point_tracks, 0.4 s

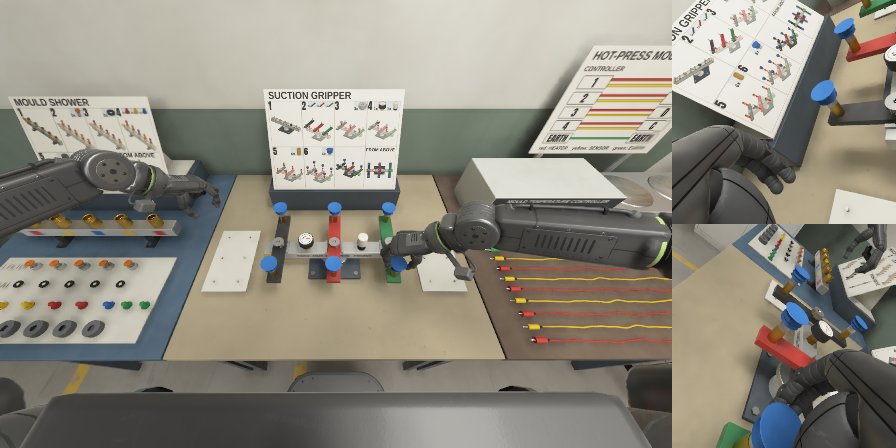R 150 98 541, -1 61 79, -97 -21 15, 31, tips 12 16 104, 20 59 105, 5 59 105, -9 36 47, -18 35 43. L -331 -39 567, 0 61 79, -64 61 -47, 40, tips 13 -13 105, 20 -66 106, 5 -66 106, -8 -33 56, -18 -33 50. Base. Head 0 52. Camera 646, 0 -61 -79
0: (410.8, 235.5, 0.446)
1: (407.6, 266.0, 0.537)
2: (386.5, 261.1, 0.545)
3: (0.012, 0.016, 0.104)
4: (0.020, 0.059, 0.105)
5: (0.005, 0.059, 0.105)
6: (-0.009, 0.036, 0.047)
7: (-0.018, 0.035, 0.043)
10: (178.1, 169.7, 0.472)
11: (193.2, 214.6, 0.553)
12: (215.0, 200.9, 0.581)
13: (0.013, -0.013, 0.105)
14: (0.020, -0.066, 0.106)
15: (0.005, -0.066, 0.106)
16: (-0.008, -0.033, 0.056)
17: (-0.018, -0.033, 0.050)
base: (0.000, 0.000, 0.000)
head: (-0.002, 0.909)

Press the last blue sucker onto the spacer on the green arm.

0: (413.2, 230.9, 0.434)
1: (413.0, 263.7, 0.524)
2: (384.8, 257.2, 0.534)
3: (0.013, 0.010, 0.104)
4: (0.020, 0.068, 0.105)
5: (0.005, 0.068, 0.105)
6: (-0.009, 0.035, 0.053)
7: (-0.019, 0.034, 0.048)
10: (178.1, 169.7, 0.472)
11: (193.2, 214.6, 0.553)
12: (215.1, 200.9, 0.581)
13: (0.013, -0.012, 0.104)
16: (-0.008, -0.034, 0.055)
17: (-0.017, -0.033, 0.049)
head: (0.001, 0.907)
